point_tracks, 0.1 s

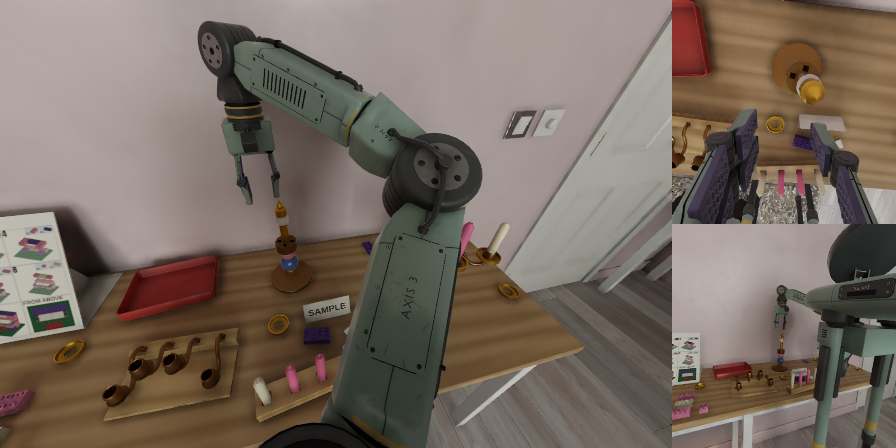R -164 -73 497, 0 81 59, 95 -18 25, 47. Base. Camera 561, 0 -80 -59
0: (248.6, 133.8, 0.426)
1: (245.2, 192.3, 0.489)
2: (276.2, 187.9, 0.506)
base: (0.000, 0.000, 0.000)

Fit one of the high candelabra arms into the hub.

0: (226.1, 135.1, 0.394)
1: (224.9, 199.2, 0.452)
2: (260.7, 191.2, 0.478)
